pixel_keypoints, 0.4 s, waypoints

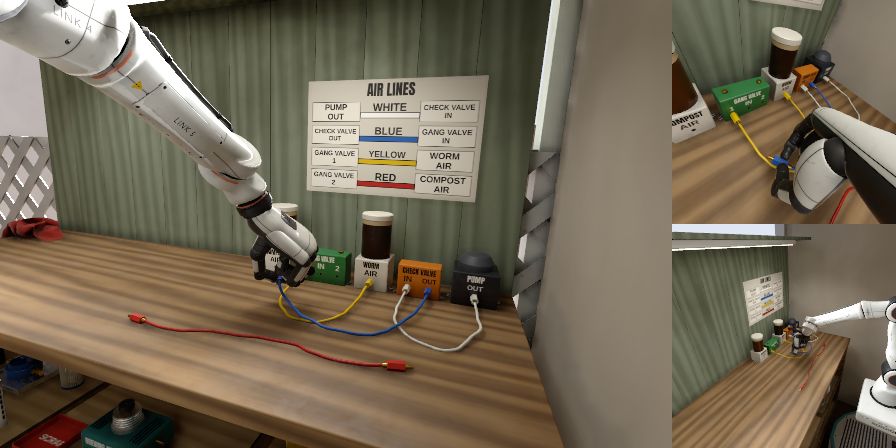R -121 129 765, -26 86 44, 96 17 23, 0, tips 25 50 155, 27 78 156, 9 64 89, -14 60 80, -31 59 73. Base. Camera 329, 4 -98 -19

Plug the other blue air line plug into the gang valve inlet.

R461518524448585532458588525t503522488i503480488m500500500r500500500l501500501 B500500500
